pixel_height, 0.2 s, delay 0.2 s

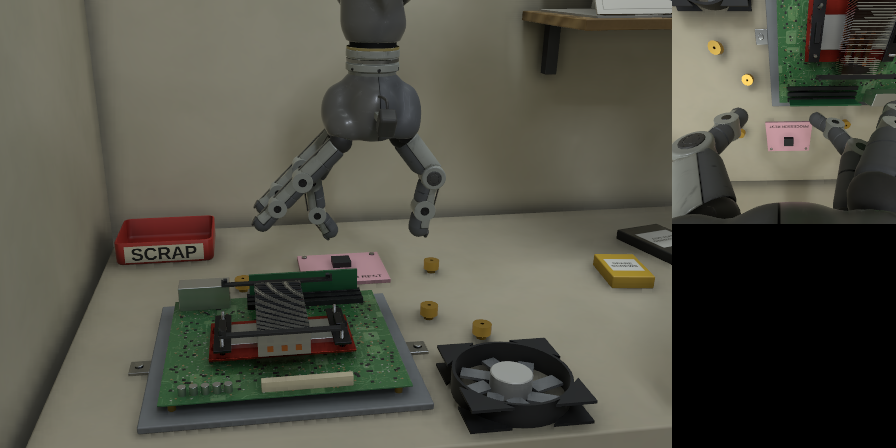R 38 279 789, -1 100 0, -100 -1 -8, 85, tips 0 -62 176, 30 125 157, 0 46 178, -30 125 157. Base. Camera 398, 0 34 94, 100 0 0

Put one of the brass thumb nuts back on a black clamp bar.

R394207120499436499469t500515500i500500500m500481500r500500500 B500500500
